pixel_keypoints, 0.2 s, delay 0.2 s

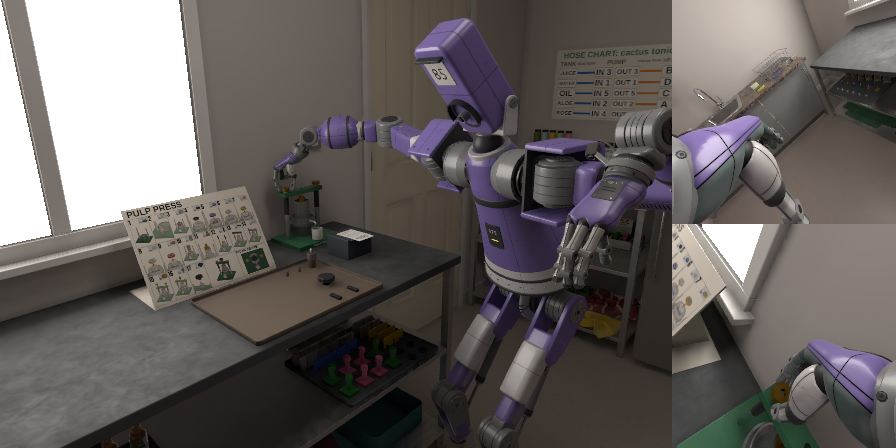R -188 -134 1803, 4 96 29, -96 -5 28, 27, tips 15 25 125, 23 67 126, 7 67 125, -10 40 65. L 380 65 737, 3 96 29, 84 -19 52, 96, tips 15 12 123, 21 -106 124, 4 -106 125, -13 -107 122. Base. Camera 611, -3 -96 -29

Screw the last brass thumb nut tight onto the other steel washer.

R447397500452445500445445500t501514497i500492498m500494498r500501498 L755448500766550500723576500 B500500500
